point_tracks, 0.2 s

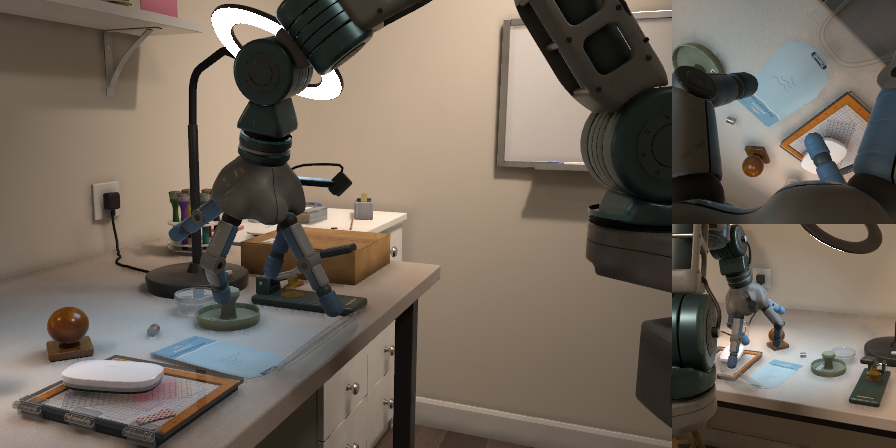R -109 68 804, -16 90 39, -53 26 -81, 74, tips 0 -47 158, 124 0 138, 0 46 158, -124 0 138. Camera 316, 0 -99 -16
0: (258.7, 188.1, 0.757)
1: (270.7, 265.6, 0.842)
2: (222.6, 290.2, 0.766)
3: (0.000, -0.047, 0.158)
4: (0.124, 0.000, 0.138)
5: (0.000, 0.046, 0.158)
6: (-0.124, 0.000, 0.138)

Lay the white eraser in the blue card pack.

0: (255.5, 187.0, 0.760)
1: (267.8, 264.4, 0.845)
2: (219.7, 288.7, 0.769)
4: (0.123, 0.000, 0.139)
5: (0.000, 0.046, 0.157)
